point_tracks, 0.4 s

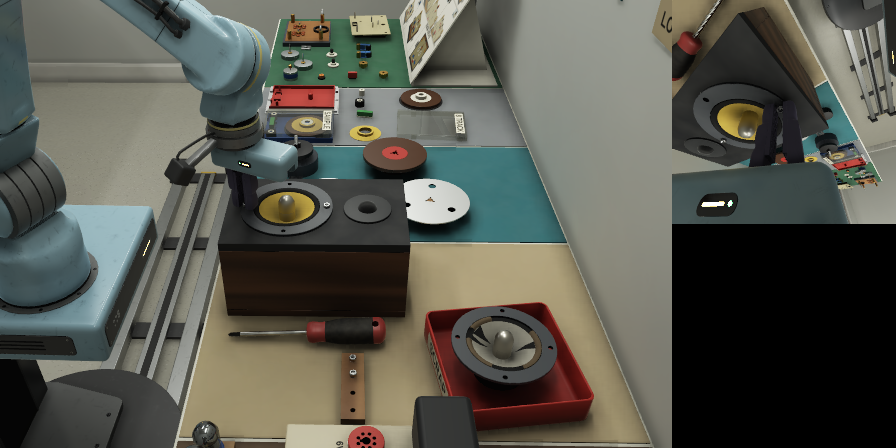R -124 -36 882, 1 80 60, -90 -25 36, 8. Base. Camera 641, -1 -80 -60
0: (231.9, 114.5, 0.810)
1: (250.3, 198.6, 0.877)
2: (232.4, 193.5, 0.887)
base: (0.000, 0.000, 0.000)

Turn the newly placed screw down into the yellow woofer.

0: (233.7, 113.4, 0.813)
1: (245.0, 200.3, 0.874)
2: (241.1, 190.1, 0.894)
